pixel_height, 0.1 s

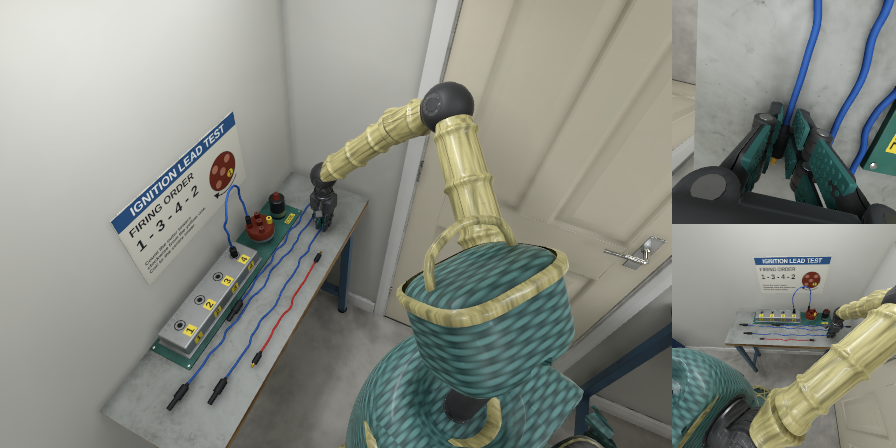R -16 1112 945, 0 100 0, -88 0 47, 14. Base. Camera 1129, 2 76 65, 100 -3 0

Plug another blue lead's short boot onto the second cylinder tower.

R323222020500500500487 B500500500
